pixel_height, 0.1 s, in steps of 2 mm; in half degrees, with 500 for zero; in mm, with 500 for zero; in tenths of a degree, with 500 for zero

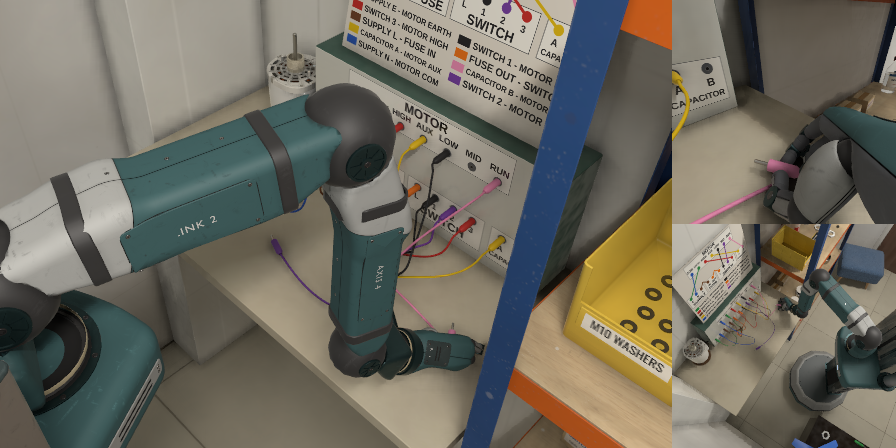R 189 919 687, 20 73 65, 96 -1 -28, 0, tips 19 36 106, 18 58 108, 6 44 64. Base. Camera 1717, 1 70 72, 100 -1 0

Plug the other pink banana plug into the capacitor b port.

R449341398504502500499t500505498i501495497m500501499 B500500500
